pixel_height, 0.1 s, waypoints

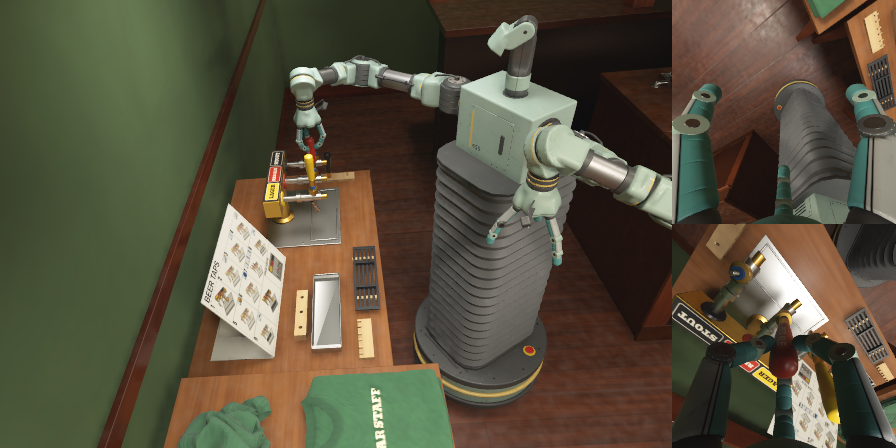R -162 877 1469, -1 100 1, 33 1 -94, 24, tips 0 -20 146, 17 10 146, -17 10 146. L 371 753 797, 0 100 0, -100 0 4, 142, tips 0 82 147, 71 -41 147, -71 -41 147. Base. Camera 1204, -5 65 76, 100 8 0

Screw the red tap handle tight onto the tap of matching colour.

R310144327499575500486t500511495i485492492m515490492 L527237451 B499500500
